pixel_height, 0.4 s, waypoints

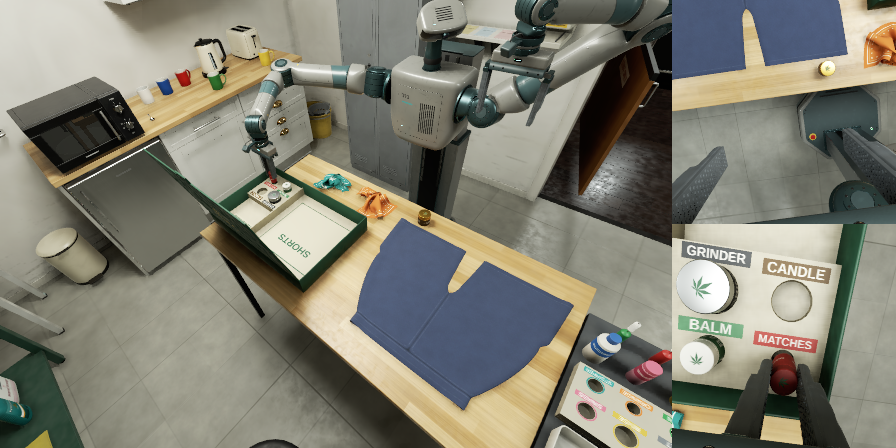R -398 894 1154, 0 100 0, -75 -1 66, 27. L 421 496 822, 0 100 0, -75 0 66, 128. Base. Camera 978, -8 74 67, 99 11 0

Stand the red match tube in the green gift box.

R271174084499500500497 L503113482500500500500 B500500500
